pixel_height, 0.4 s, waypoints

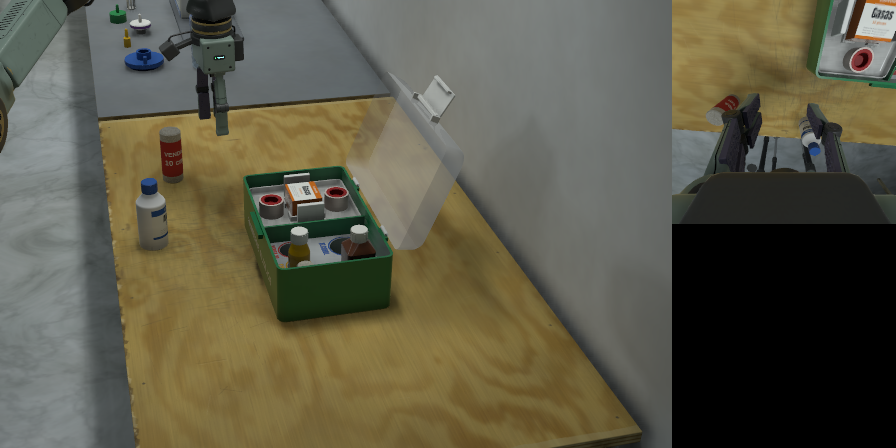R -184 700 1510, 1 100 0, 33 0 -94, 60. Base. Camera 883, 1 51 86, 100 -2 0

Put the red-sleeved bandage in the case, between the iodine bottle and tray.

R172097167500491501500 B500500500
